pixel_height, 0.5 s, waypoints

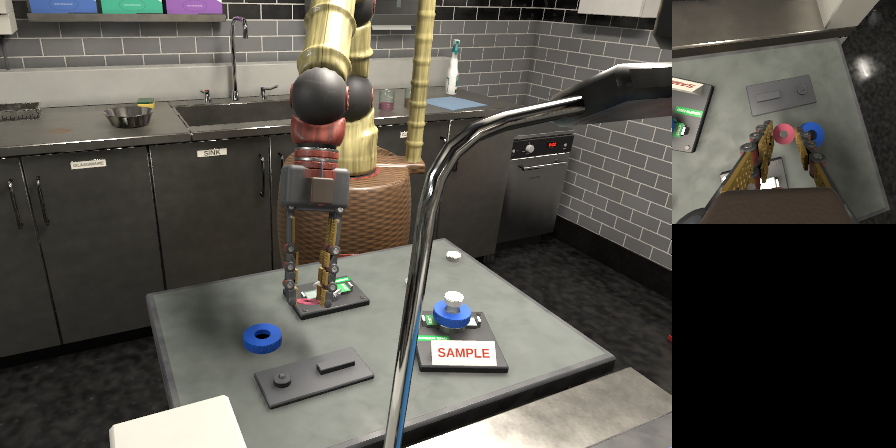R -30 401 658, -4 94 -35, -96 -13 -24, 34. Base. Camera 486, 1 41 91, 100 -3 0

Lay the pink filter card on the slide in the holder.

R323266074532484490498
